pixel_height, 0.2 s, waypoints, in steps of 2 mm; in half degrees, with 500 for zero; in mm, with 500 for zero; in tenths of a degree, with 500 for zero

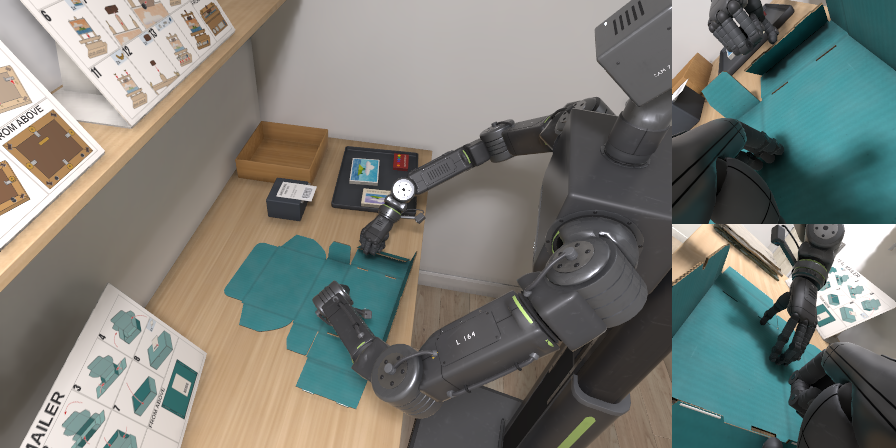R 113 912 835, -16 97 -18, -63 -24 -73, 11, tips 13 12 90, 18 35 54, 5 37 62, -8 34 56, -17 32 50. L 24 950 677, 0 100 2, -11 2 -99, 81, tips 13 6 103, 18 -89 104, 4 -90 105, -11 -90 102, -24 -88 86. Base. Camera 1763, 1 69 73, 100 -1 0

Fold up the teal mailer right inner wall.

R374247435500500500499t500499500i500499501m500500500r500500500l499500500 L341312402497501499499t498500500m501500501 B500500500
